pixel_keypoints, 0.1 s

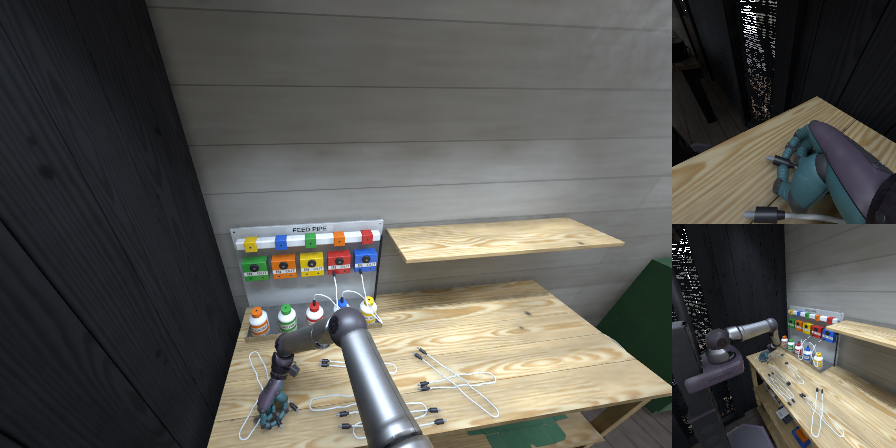R -191 658 741, 32 95 7, -77 30 -57, 1, tips 18 34 106, 19 57 108, 6 43 71, -10 40 63, -21 39 57. Base. Camera 929, 0 -88 -47

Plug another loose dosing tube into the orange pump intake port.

R428741483442787479439791487t502520488i504481487m500500498r500500499l500500498 B500500500
